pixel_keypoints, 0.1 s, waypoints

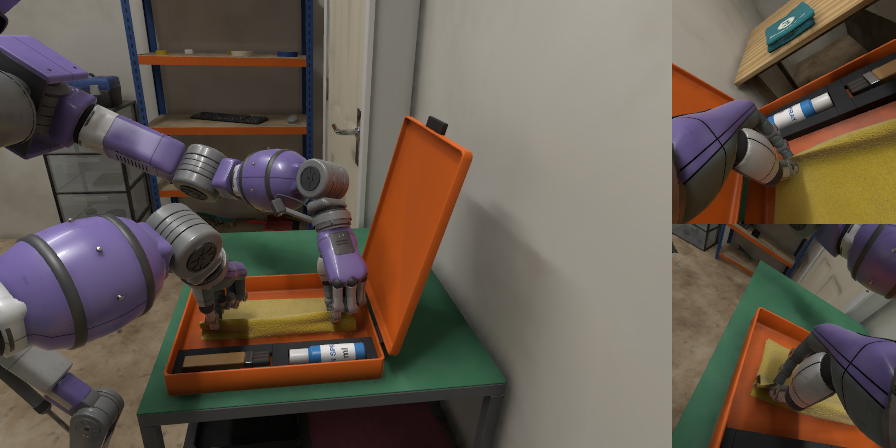R -185 154 671, -2 91 41, 13 -40 91, 0, tips 20 39 124, 21 53 123, 6 44 74, -10 40 66. L 1 147 695, -2 92 40, -38 -37 85, 0, tips 20 -40 124, 21 -55 124, 6 -44 74, -10 -41 66. Base. Camera 448, 2 -91 -40

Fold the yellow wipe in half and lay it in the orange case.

R376544497t494492500i495506502m500500500r501500500 L501534497t494509501i495496501m500500501r500500500 B500500500
